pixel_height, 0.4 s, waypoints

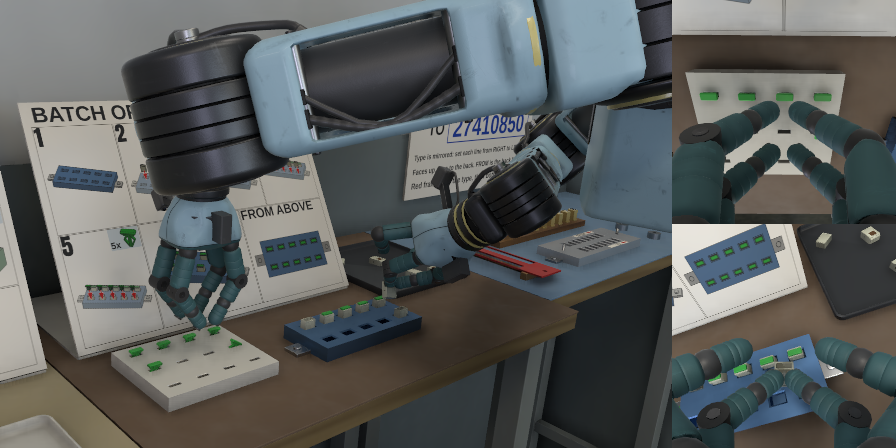R 102 313 909, -51 62 60, 84 23 49, 37, tips 19 -26 111, 19 27 111, -19 8 129, -19 -8 128. L -129 333 772, 0 100 0, 73 0 68, 6, tips 19 11 131, 19 -11 131, -19 -10 131, -19 10 131. Base. Camera 394, 2 27 96, 100 -8 0

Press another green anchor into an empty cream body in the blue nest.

R389284068533476491499t500500500i500499499m500497499r500503499 L197309061500500500501t500500500i500501499m500500500r500500500 B500500500
